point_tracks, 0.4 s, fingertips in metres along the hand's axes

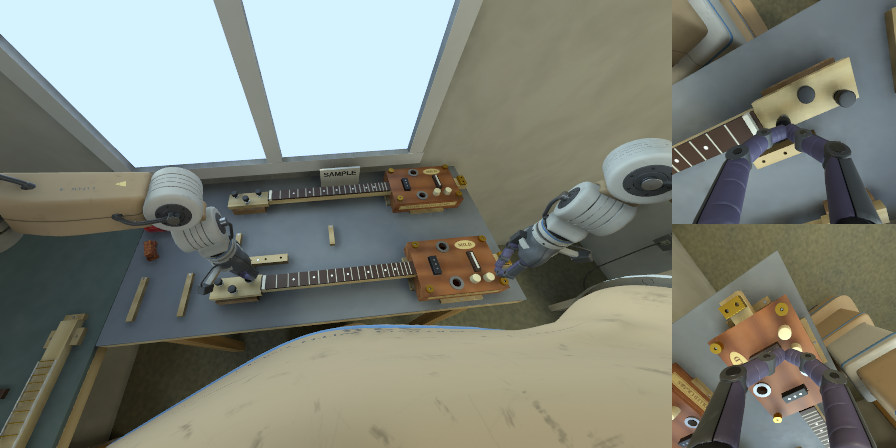R 403 104 550, 0 54 84, -45 75 -49, 0, tips 0 -6 146, 0 8 146. L -234 135 586, 0 53 84, -96 -25 16, 0, tips 0 8 145, 0 -2 144. Base. Head -14 57. Camera 644, 0 -54 -84
0: (536.1, 242.2, 0.449)
1: (499.6, 261.8, 0.554)
2: (498.8, 268.7, 0.545)
3 thumb: (0.000, -0.006, 0.146)
4 index: (0.000, 0.008, 0.146)
10: (226.9, 255.7, 0.485)
11: (242.1, 273.4, 0.588)
12: (249.0, 275.6, 0.585)
13 thumb: (0.000, 0.008, 0.145)
14 index: (0.000, -0.002, 0.144)
base: (0.000, 0.000, 0.000)
head: (-0.250, 1.000)

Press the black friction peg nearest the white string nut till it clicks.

0: (527.0, 230.9, 0.444)
1: (491.7, 252.9, 0.550)
2: (491.2, 259.8, 0.540)
3 thumb: (0.000, -0.003, 0.145)
4 index: (0.000, 0.004, 0.145)
10: (221.5, 251.7, 0.466)
11: (238.2, 271.1, 0.568)
12: (245.4, 273.2, 0.566)
13 thumb: (0.000, -0.015, 0.133)
14 index: (0.000, 0.028, 0.126)
head: (-0.249, 1.000)
